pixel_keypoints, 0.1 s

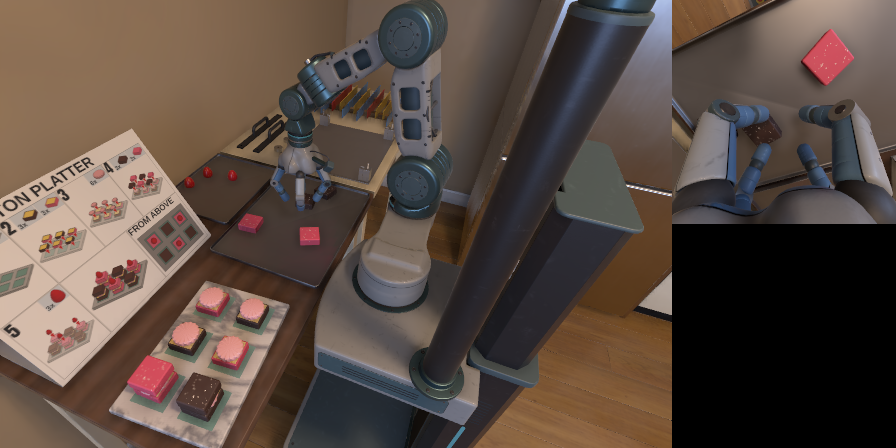R -93 -76 968, -5 76 65, -100 -1 -6, 61, tips 0 -40 157, 40 0 158, 0 40 157, -40 0 158. Base. Camera 645, 5 -75 -66

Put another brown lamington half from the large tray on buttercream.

R468391532482449528456447532t500500500i500500500m500500500r500500500 B500500500
